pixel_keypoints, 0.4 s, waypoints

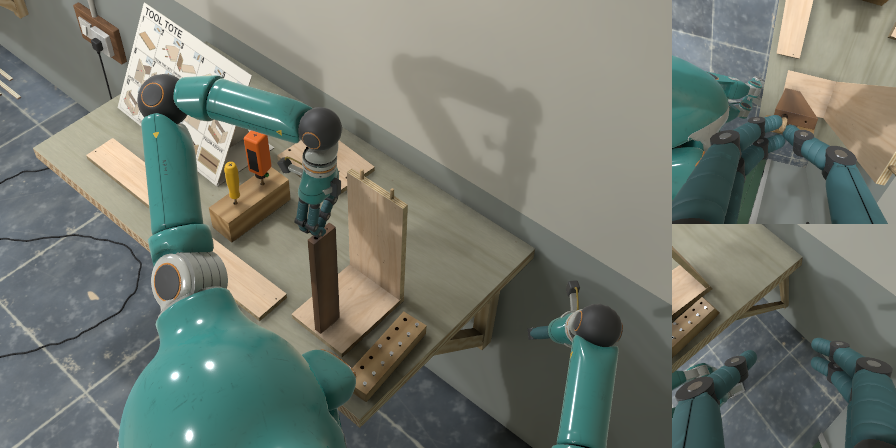R 410 199 1652, -3 15 99, 100 -9 4, 60, tips 0 -39 146, 12 38 147, -12 38 147. L -32 1 1655, -3 68 73, 55 -60 58, 0, tips 0 7 146, 12 -10 147, -12 -6 146. Base. Camera 1605, -3 -65 -76

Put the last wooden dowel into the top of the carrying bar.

R738655500696662500741656500t500500500i500500500m500500500 L482431502t500496498i500505498m500501501 B500500500
